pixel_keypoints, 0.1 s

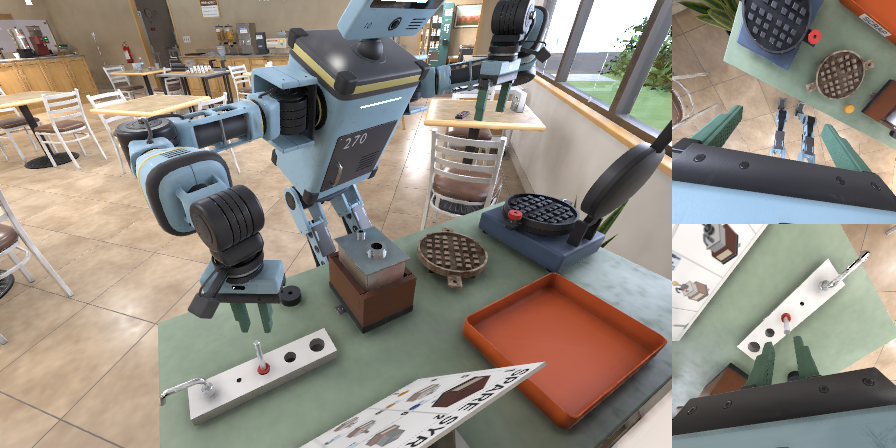R -133 166 506, 3 84 54, -100 0 6, 28. L 409 -299 804, 4 84 54, -75 38 -54, 110. Base. Camera 555, -3 -84 -54

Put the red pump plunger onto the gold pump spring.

R403576505431657503403655503 L664255500 B500500500
